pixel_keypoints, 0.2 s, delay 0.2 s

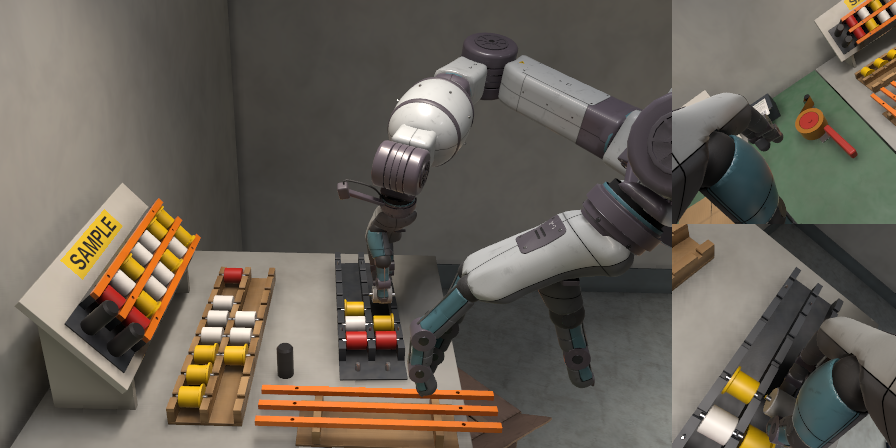R 85 123 1293, 1 100 3, -4 -3 100, 14, tips 22 35 153, 23 82 155, 9 55 79. L 155 134 641, 0 91 42, 100 2 -4, 119, tips 22 14 152, 30 -130 154, 6 -130 154. Base. Camera 726, 0 -91 -42

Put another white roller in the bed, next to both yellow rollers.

R543507503544603508543601497t500505499i501494499m500500500 L680543500 B500500500
